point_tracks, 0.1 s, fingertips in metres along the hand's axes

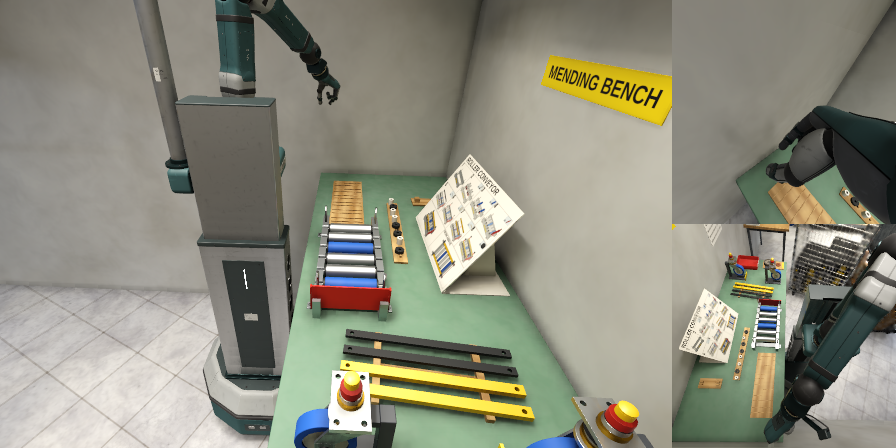R -42 -507 1401, -24 59 77, 91 -13 39, 15, tips 15 26 124, 15 68 125, 6 43 75. Base. Camera 654, 2 -86 -52
0: (331.7, 73.7, 1.309)
1: (320.9, 100.6, 1.394)
2: (328.7, 100.7, 1.408)
3 thumb: (0.015, 0.026, 0.124)
4 index: (0.015, 0.068, 0.125)
5 middle: (0.006, 0.043, 0.075)
base: (0.000, 0.000, 0.000)

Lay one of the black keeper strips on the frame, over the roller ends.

0: (331.6, 73.7, 1.308)
1: (320.8, 100.6, 1.393)
2: (328.7, 100.7, 1.407)
3 thumb: (0.016, 0.025, 0.124)
5 middle: (0.007, 0.043, 0.074)
base: (0.002, 0.000, -0.019)
